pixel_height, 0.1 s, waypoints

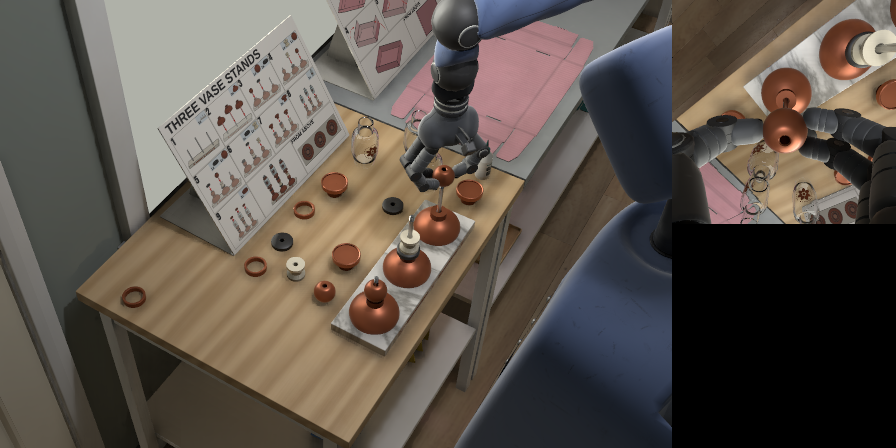R 211 1237 1234, 2 100 1, -94 2 -33, 32, tips 0 -29 159, 15 26 160, -15 25 160. Base. Camera 1399, 0 74 67, 100 -1 0

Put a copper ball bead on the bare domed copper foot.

R442179157499499501485t500505498i500494498m500497499 B500500500
